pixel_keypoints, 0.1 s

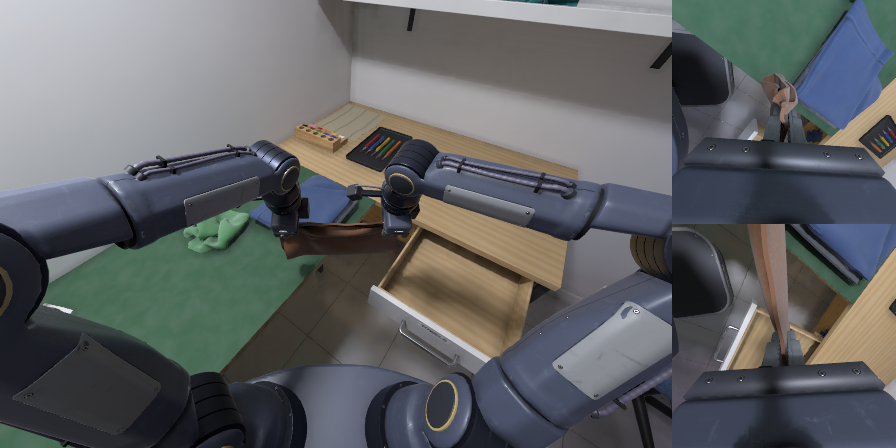R 121 11 589, 0 44 90, 0 -90 44, 9. L -100 10 590, 0 44 90, 0 -90 44, 9. Base. Head 0 49. Camera 1462, 0 -66 -75

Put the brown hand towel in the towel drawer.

R560466499550512502548499497 L448466499458499497457511502 B490490429
